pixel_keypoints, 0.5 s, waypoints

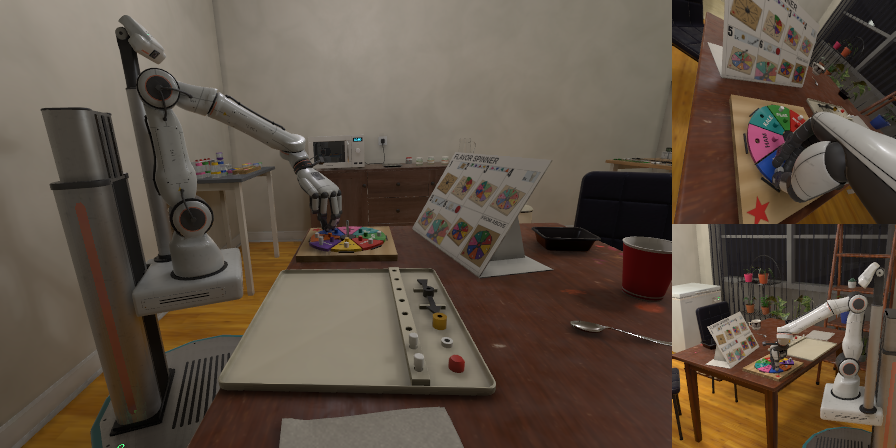R -28 2 1081, 5 96 26, 70 16 -70, 3, tips 21 53 176, 33 78 178, 9 78 178, -14 61 80, -31 59 72. Base. Camera 336, -4 -96 -26

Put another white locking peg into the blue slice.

R489446499487498502494500495t500499500i500501500m500501500r500499500l501500500 B500500500
